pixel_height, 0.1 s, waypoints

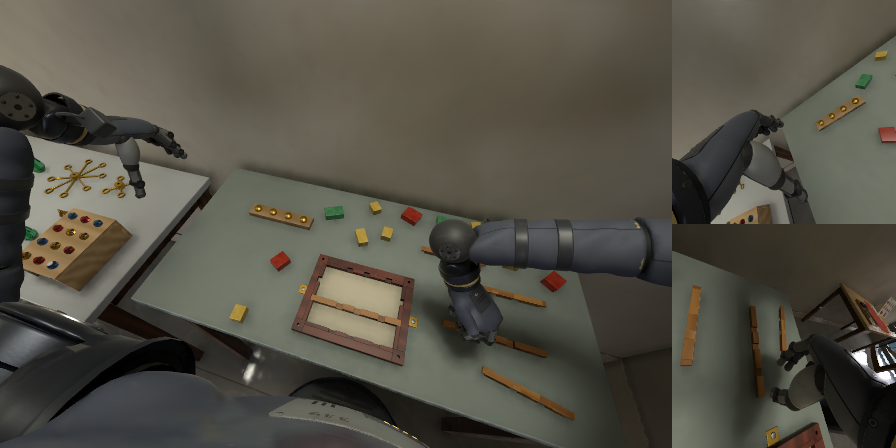R 270 557 166, 0 100 0, 61 0 -79, 34, tips 14 22 125, 24 71 126, 6 71 125, -10 40 66, -22 39 59. L -345 344 391, 0 100 0, -28 0 -96, 96, tips 15 12 123, 21 -106 124, 4 -106 125, -13 -107 122, -28 -104 102. Base. Camera 633, 0 80 60, 100 0 0

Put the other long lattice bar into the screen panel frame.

R486325074500543500499t500499500i501500500m500499500r500500500l501500498 L160170289 B500500500
